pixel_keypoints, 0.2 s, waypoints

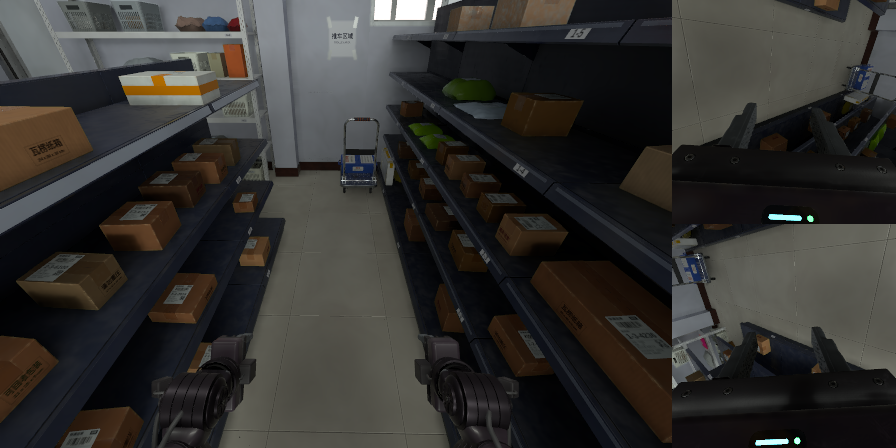R 189 279 569, 0 19 98, 0 98 -19, 60. L -191 277 569, 0 18 98, 0 -98 18, 60. Base. Head 0 34. Camera 1424, 0 -82 -57

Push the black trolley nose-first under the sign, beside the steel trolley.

R610727498586665499588725499 L386726498411663499408723499 B437501500 E500501
